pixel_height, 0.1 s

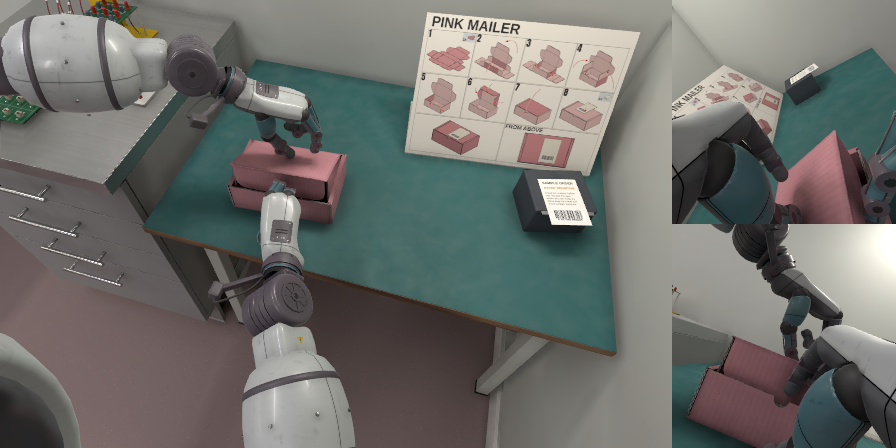R -115 676 509, -11 70 70, 16 -68 71, 39, tips 22 18 153, 21 99 155, 9 54 93. L -71 614 619, 25 97 2, -96 25 -8, 16, tips 21 -33 153, 23 -84 155, 9 -54 93. Base. Camera 740, 0 82 58, 100 0 0

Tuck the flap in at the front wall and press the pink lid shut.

R275215068499500500501t500499500i500502501m500500500 L300151119500500500506t503506502i500500500m500500500 B500500500
